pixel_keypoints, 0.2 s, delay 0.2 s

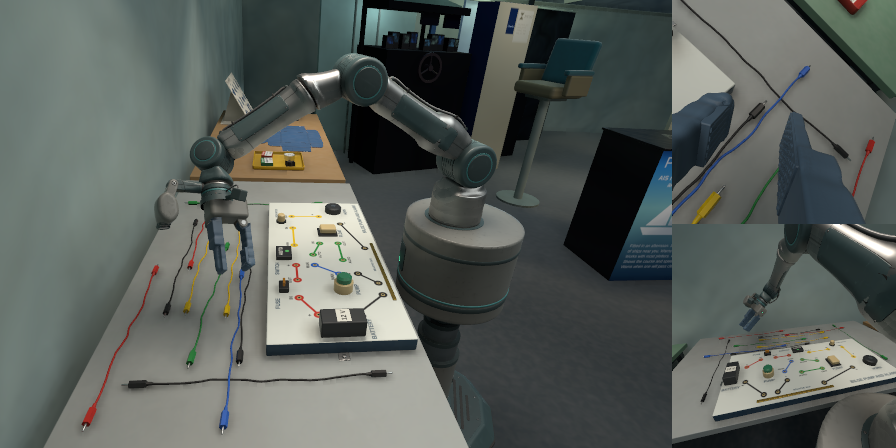R -224 86 842, 19 93 -33, -81 -4 -58, 40. Base. Camera 629, 7 -90 -44

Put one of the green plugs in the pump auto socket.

R358553490370632442337631460
